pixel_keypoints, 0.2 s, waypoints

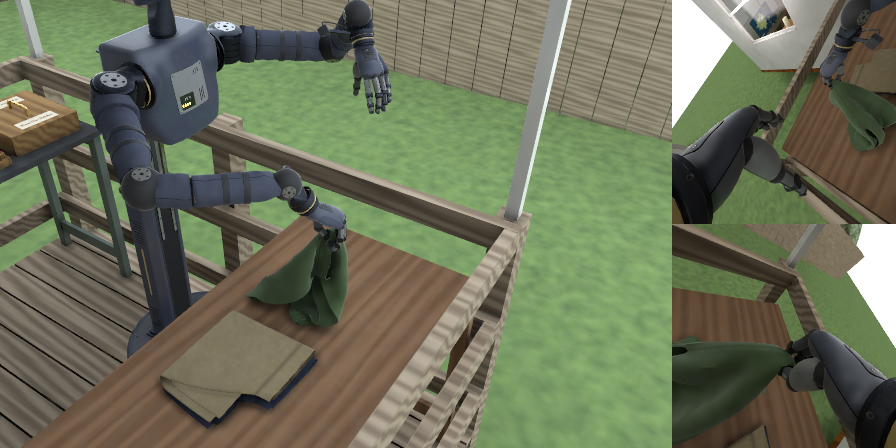R -19 45 1556, -1 81 59, 97 -14 22, 0, tips 19 52 119, 23 64 127, 3 50 123, -12 49 122, -27 51 109. L 76 -330 1649, -2 81 59, -36 -55 75, 96, tips 15 12 123, 21 -106 124, 4 -106 125, -13 -107 122, -28 -104 102. Base. Camera 1224, 2 -81 -59

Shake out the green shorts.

R492456493488517493495515493t502527482i496469487m501493497r500500500l500500500 L529239494519293494536318494
